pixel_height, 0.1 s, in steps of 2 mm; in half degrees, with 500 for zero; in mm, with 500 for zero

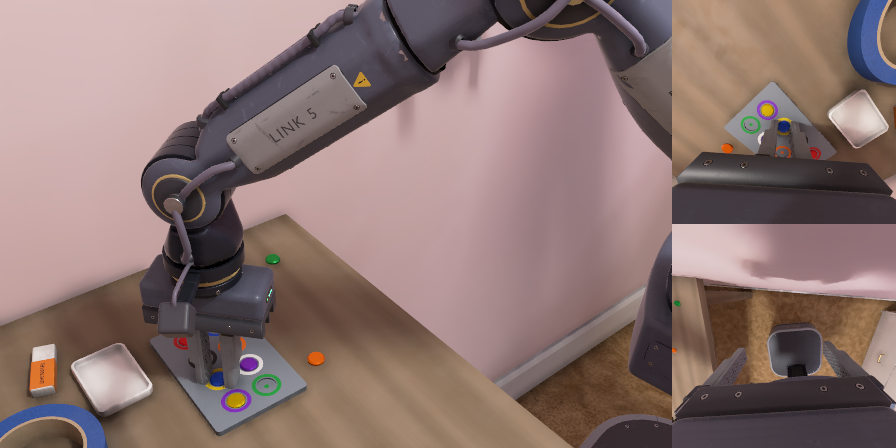R 206 310 882, 0 100 0, 69 0 72, 110. L -112 521 500, 0 100 0, -98 0 18, 17. Camera 1299, 0 57 82, 100 -1 0

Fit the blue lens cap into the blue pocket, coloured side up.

R499026495500500500500 L216364392500500500494
